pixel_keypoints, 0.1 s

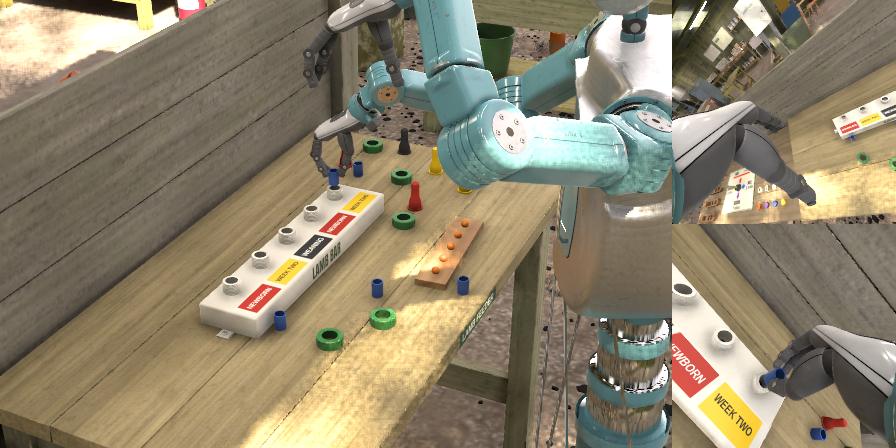R -5 -111 2222, 2 87 49, -95 -13 27, 16, tips 15 31 125, 24 61 126, 6 62 125. L 28 -207 1521, 2 87 49, 99 6 -15, 96, tips 15 12 123, 21 -106 124, 4 -106 125. Base. Camera 1087, -2 -87 -48

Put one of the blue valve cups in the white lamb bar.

R495338500504420500489417500t500501500i500498499m500500500 L518157500 B500500500
